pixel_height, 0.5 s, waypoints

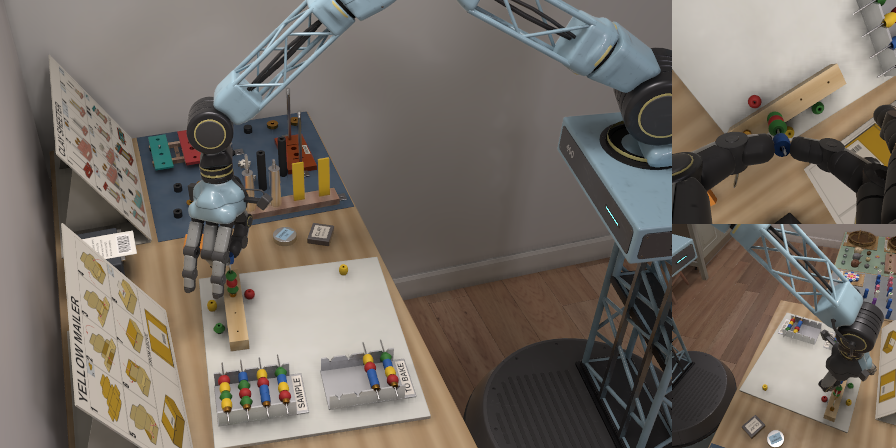R -203 1096 1230, 6 98 -17, -40 -13 -91, 12, tips 0 -20 158, 30 95 176, 0 15 160, -30 95 176. Camera 1228, 0 63 77, 100 0 0

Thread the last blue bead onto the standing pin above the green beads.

R229267109500500500502t500499500i500500500m500501500r500500500
